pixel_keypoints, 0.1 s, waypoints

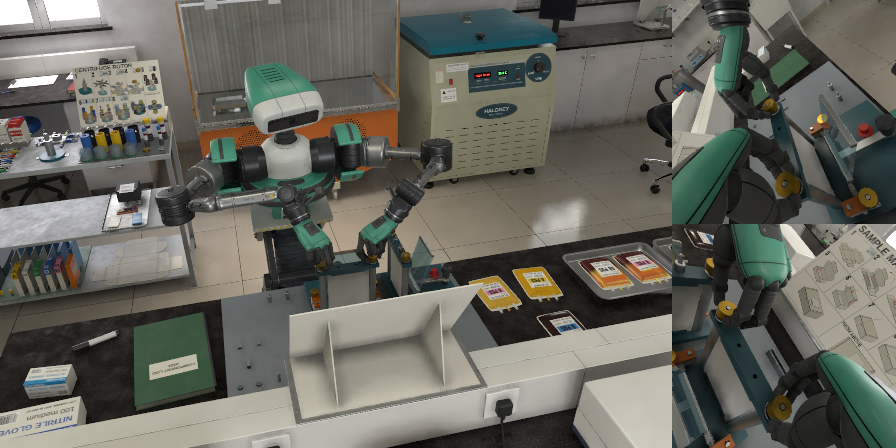R -43 113 1655, 4 84 53, 68 37 -63, 21, tips 13 30 124, 24 66 125, 6 66 125, -10 40 60, -21 39 55. L 106 92 1679, 5 85 53, 95 -20 25, 21, tips 16 -29 124, 23 -65 125, 6 -66 124, -10 -41 58, -21 -40 53. Base. Camera 1187, -4 -85 -52

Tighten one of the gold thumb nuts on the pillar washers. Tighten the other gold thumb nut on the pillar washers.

R482505500484554499485562500t501505499i500498499m500498499r500500498l500501499 L535493499540547494531545505t500495498i500503499m500502499r500500500l500499499 B500500500
